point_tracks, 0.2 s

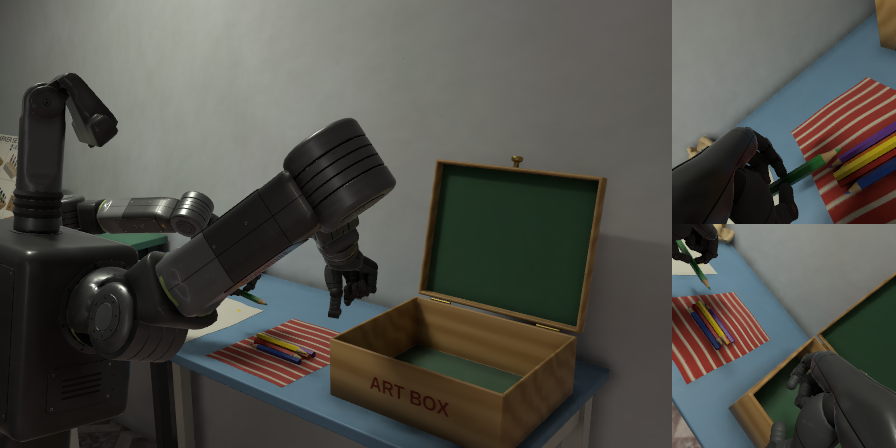R 12 152 1214, 1 97 25, 33 -24 91, 25, tips 16 19 107, 16 74 108, 6 44 74, -10 41 66, -21 39 59. L -200 151 1504, 2 97 24, -64 20 -74, 2, tips 18 -34 107, 19 -56 108, 6 -44 64, -10 -42 57, -22 -41 52. Base. Camera 615, -1 -97 -25
0: (341.6, 244.3, 1.185)
1: (338.0, 316.1, 1.194)
2: (346.4, 306.9, 1.235)
3: (0.016, 0.019, 0.107)
4: (0.016, 0.074, 0.108)
5: (0.006, 0.044, 0.074)
6: (-0.010, 0.041, 0.066)
7: (-0.021, 0.039, 0.059)
10: (238.0, 239.8, 1.475)
11: (237.0, 295.5, 1.496)
12: (244.5, 292.8, 1.512)
13: (0.018, -0.034, 0.107)
14: (0.019, -0.056, 0.108)
15: (0.006, -0.044, 0.064)
16: (-0.010, -0.042, 0.057)
17: (-0.022, -0.041, 0.052)
base: (0.000, 0.000, 0.000)

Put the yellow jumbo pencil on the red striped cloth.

0: (341.7, 244.4, 1.184)
1: (338.2, 316.2, 1.194)
2: (346.5, 307.1, 1.234)
10: (243.2, 245.2, 1.464)
11: (243.4, 301.5, 1.484)
12: (250.4, 298.9, 1.499)
13: (0.018, -0.038, 0.105)
14: (0.020, -0.051, 0.105)
16: (-0.011, -0.042, 0.058)
17: (-0.021, -0.040, 0.053)
